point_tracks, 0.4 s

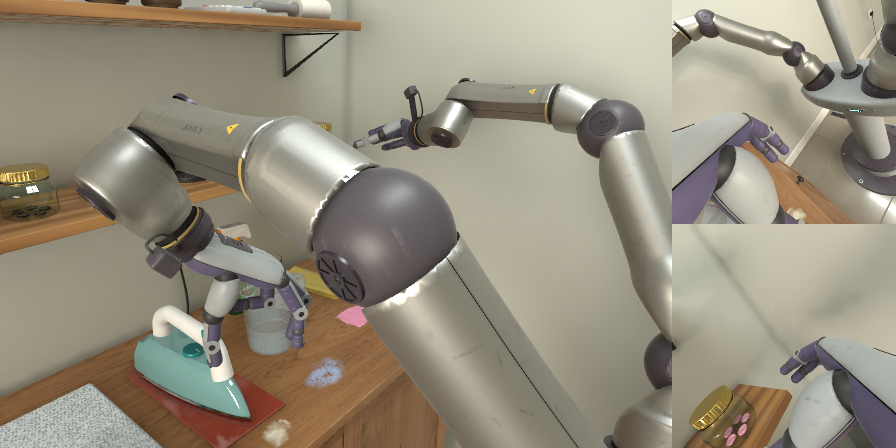R 76 -201 1159, -86 21 46, 39 -31 87, 97, tips 17 -5 137, 28 108 138, 5 108 138, -11 31 88. L -97 145 589, 0 93 35, -89 16 -42, 84, tips 17 -1 137, 27 -101 138, 6 -102 138, -11 -30 88. Camera 603, 0 -94 -33
0: (413.8, 123.8, 1.104)
1: (358.2, 143.1, 1.108)
2: (374.5, 135.3, 1.210)
3: (0.017, -0.005, 0.137)
4: (0.028, 0.108, 0.138)
5: (0.005, 0.108, 0.138)
6: (-0.011, 0.031, 0.088)
10: (249.6, 252.4, 0.547)
11: (212.9, 354.2, 0.568)
12: (295.2, 331.9, 0.611)
13: (0.017, -0.001, 0.137)
14: (0.027, -0.101, 0.138)
15: (0.006, -0.102, 0.138)
16: (-0.011, -0.030, 0.088)

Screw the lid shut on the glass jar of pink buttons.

done
